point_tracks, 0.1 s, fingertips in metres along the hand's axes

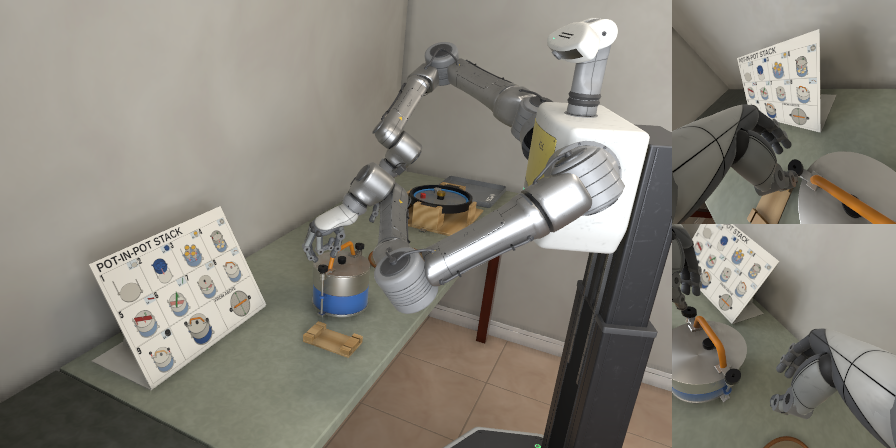R 80 -21 1653, -4 96 28, -98 -9 16, 35, tips 14 25 134, 25 76 136, 7 76 136, -11 44 71. L -32 77 1454, -8 86 50, 93 -11 35, 35, tips 14 -25 134, 25 -76 136, 7 -76 135, -11 -43 71. Base. Camera 822, 4 -92 -39
0: (364.4, 175.8, 1.619)
1: (371.4, 216.8, 1.648)
2: (353.0, 215.2, 1.657)
3 thumb: (0.014, 0.025, 0.134)
4 index: (0.025, 0.076, 0.136)
5 middle: (0.007, 0.076, 0.136)
6 ring: (-0.011, 0.044, 0.071)
10: (326.2, 212.2, 1.394)
11: (332.6, 251.4, 1.464)
12: (312.6, 254.2, 1.445)
13 thumb: (0.014, -0.025, 0.134)
14 index: (0.025, -0.076, 0.136)
15 middle: (0.007, -0.076, 0.135)
16 ring: (-0.011, -0.043, 0.071)
base: (0.000, 0.000, 0.000)

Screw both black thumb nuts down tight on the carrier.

0: (362.7, 183.7, 1.580)
1: (370.0, 225.5, 1.610)
2: (351.1, 224.5, 1.613)
3 thumb: (0.014, 0.026, 0.134)
10: (326.3, 215.2, 1.398)
11: (332.5, 254.2, 1.467)
12: (312.6, 257.0, 1.448)
13 thumb: (0.015, -0.026, 0.134)
